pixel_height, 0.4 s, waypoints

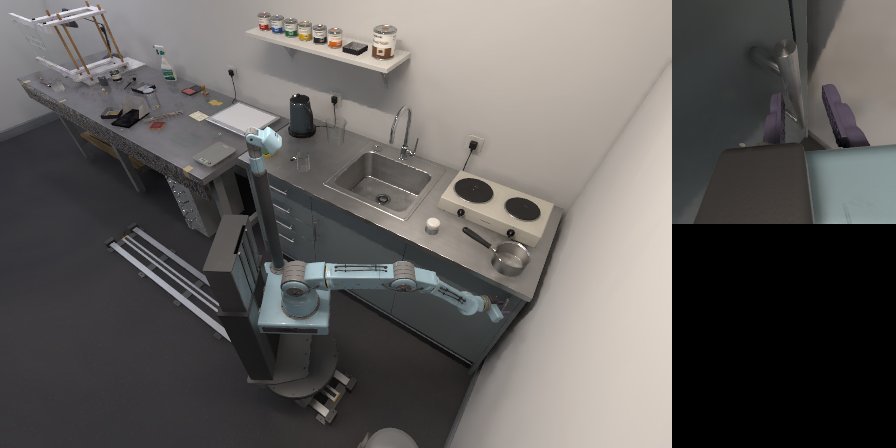R 703 1302 765, 92 35 18, 19 -1 -98, 38. Base. Camera 1558, 0 72 69, 100 1 0

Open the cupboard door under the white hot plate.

R503304253500500500500 B500500500
